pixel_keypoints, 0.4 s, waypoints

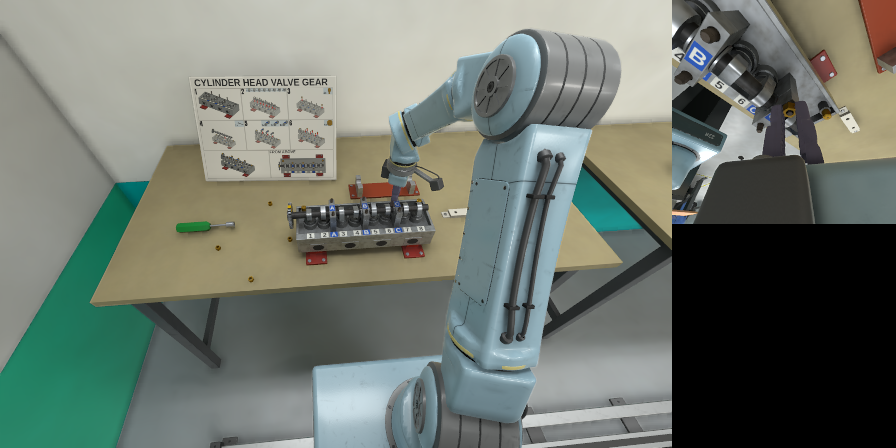R 155 -75 757, 0 64 76, 38 -71 60, 12. Base. Camera 673, 0 -64 -76

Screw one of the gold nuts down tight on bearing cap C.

R566400500556460503559452497 B500500500
